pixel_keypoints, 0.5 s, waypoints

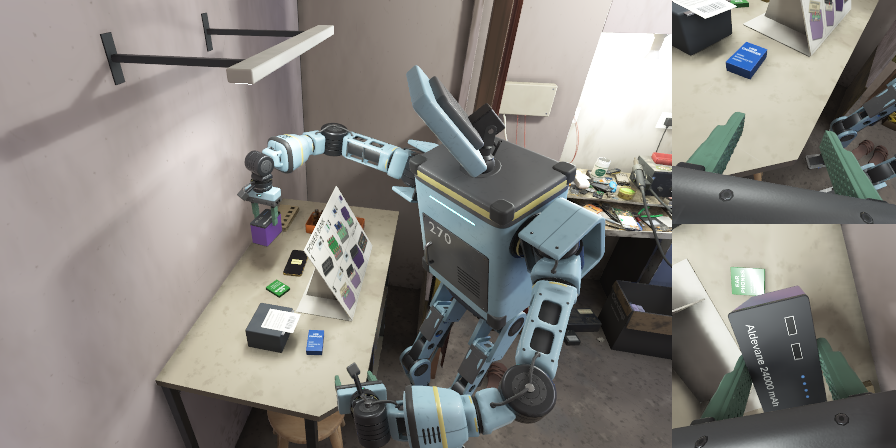R -240 -15 1360, 1 84 54, -92 -20 33, 59. L 46 397 1017, -13 -5 99, 99 -8 13, 74. Base. Camera 973, -1 -84 -55

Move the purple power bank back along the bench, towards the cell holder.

R423465582434510578419502579 L526763500534725500499732500 B500500500
